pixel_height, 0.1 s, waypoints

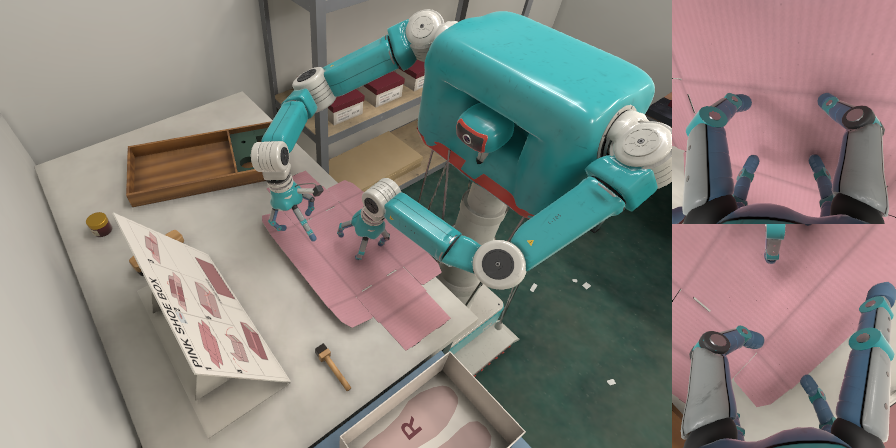R -106 847 751, 20 98 -4, -82 15 -55, 58, tips 0 -36 117, 96 0 109, 0 36 117, -95 0 110. L 65 902 736, -17 96 23, 97 20 -12, 94, tips 0 55 124, 53 0 123, 0 -52 123, -53 0 124. Base. Camera 927, 0 75 66, 100 0 0

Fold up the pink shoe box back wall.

R284237039507498503501t500500500i501500499m500500500r498500498 L359240017502500499501t500499500i501500500m500500500r487500499 B501500500
